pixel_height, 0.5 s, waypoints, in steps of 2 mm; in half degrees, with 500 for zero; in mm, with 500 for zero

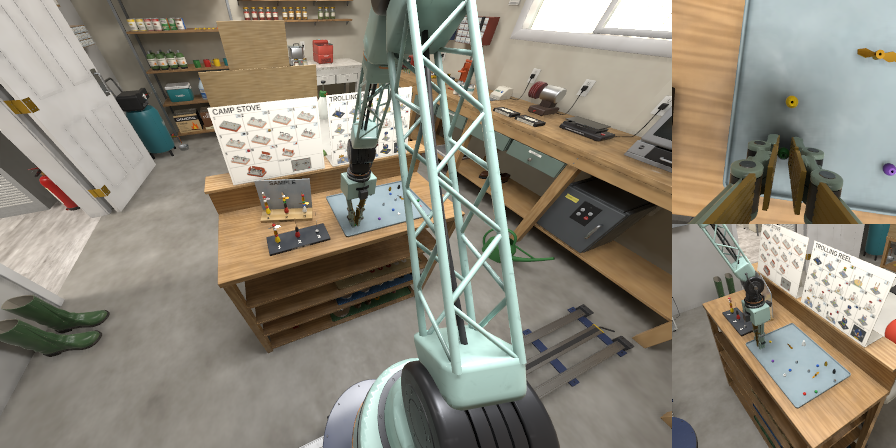R 86 702 734, 0 100 0, 94 0 35, 13. Camera 1583, 0 70 71, 100 0 0

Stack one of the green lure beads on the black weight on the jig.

R349208481500500500496
